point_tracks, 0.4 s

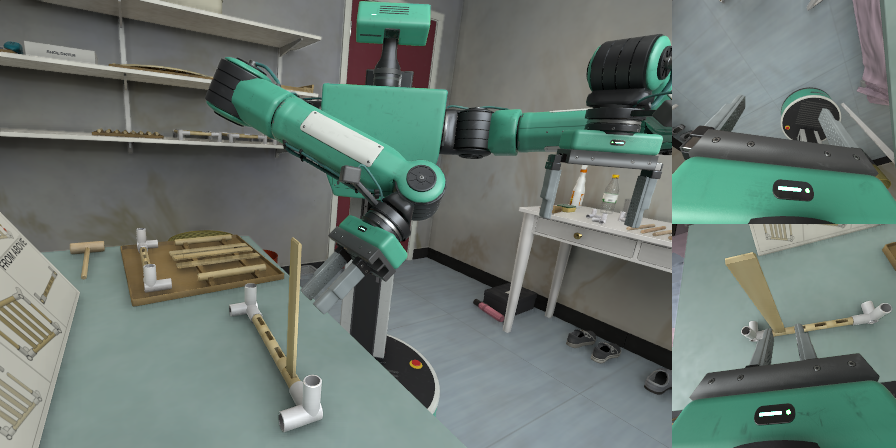R -25 97 475, -69 70 -18, -47 -25 85, 32. L 384 -15 533, -7 97 25, -98 -12 16, 110. Base. Camera 327, 7 -97 -25
0: (376.5, 232.5, 0.497)
1: (325.3, 303.3, 0.453)
2: (308.9, 287.0, 0.497)
10: (609.4, 131.8, 0.503)
11: (542.1, 208.7, 0.544)
12: (635.9, 218.2, 0.523)
base: (0.000, 0.000, 0.000)

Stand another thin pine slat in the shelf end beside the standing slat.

0: (332.5, 203.6, 0.542)
1: (298.3, 277.0, 0.516)
2: (285.6, 264.2, 0.560)
10: (608.2, 131.5, 0.503)
11: (541.2, 208.4, 0.544)
12: (635.1, 217.8, 0.523)
base: (0.000, 0.000, 0.001)
